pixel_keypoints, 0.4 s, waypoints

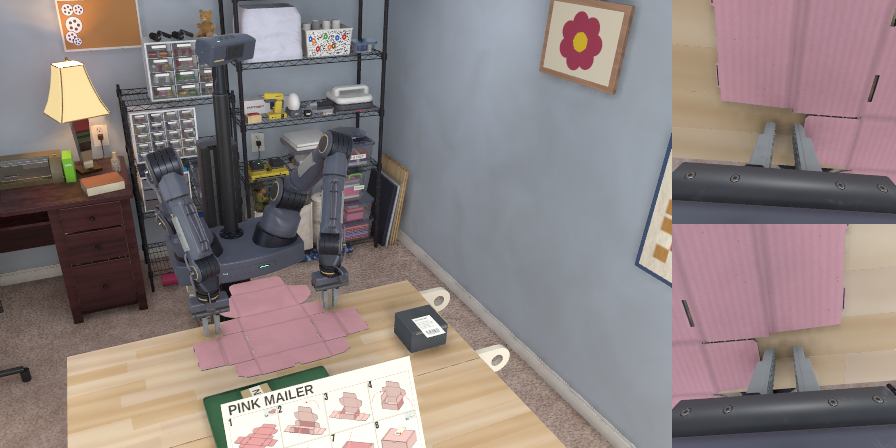R -376 324 1784, -1 89 46, -93 16 -34, 20. L -19 260 1914, 0 89 45, -93 17 -34, 20. Base. Camera 1120, 1 -89 -46

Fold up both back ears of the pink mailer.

R375605502386651501372656501 L490569498485617499497613499 B500500500
